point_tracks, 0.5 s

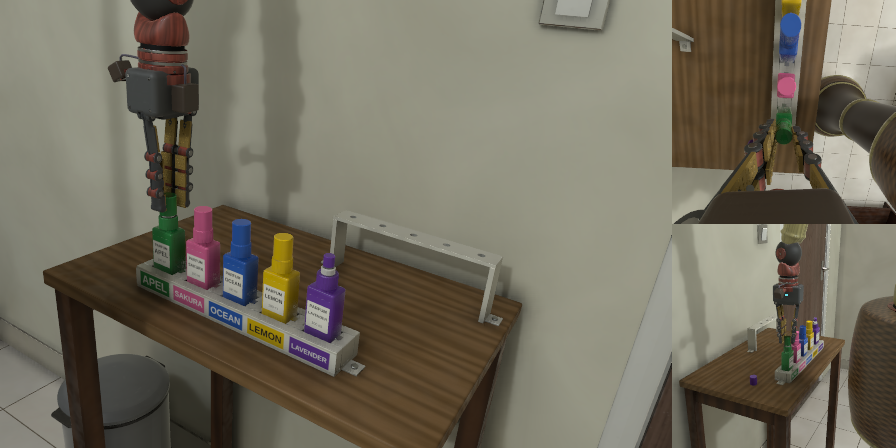R -246 -43 791, -9 92 38, -42 31 -85, 23. Base. Camera 433, 9 -92 -38
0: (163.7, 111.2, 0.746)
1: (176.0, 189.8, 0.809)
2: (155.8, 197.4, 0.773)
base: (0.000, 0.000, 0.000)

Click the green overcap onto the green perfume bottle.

0: (161.3, 121.3, 0.749)
1: (172.4, 200.1, 0.807)
2: (154.9, 205.8, 0.780)
